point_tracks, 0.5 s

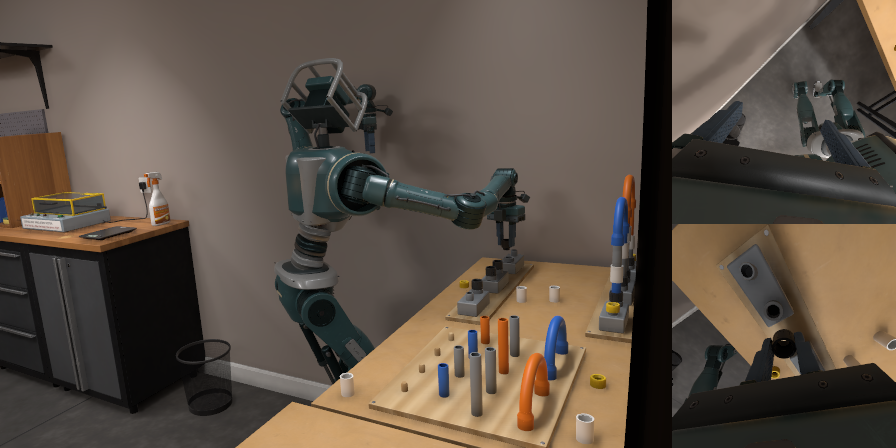R 550 58 1816, 7 98 19, 66 10 -74, 29. L 129 -284 2128, 8 98 20, 7 20 -98, 110. Base. Camera 585, -8 -98 -21
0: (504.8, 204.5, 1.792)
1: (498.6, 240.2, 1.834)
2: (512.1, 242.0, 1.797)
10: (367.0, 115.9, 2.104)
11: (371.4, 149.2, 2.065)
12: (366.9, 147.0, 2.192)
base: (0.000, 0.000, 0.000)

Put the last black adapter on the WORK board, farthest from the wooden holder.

0: (505.2, 208.2, 1.803)
1: (503.2, 244.1, 1.834)
2: (508.8, 244.8, 1.820)
10: (367.0, 115.9, 2.104)
11: (371.4, 149.2, 2.064)
12: (366.9, 147.0, 2.192)
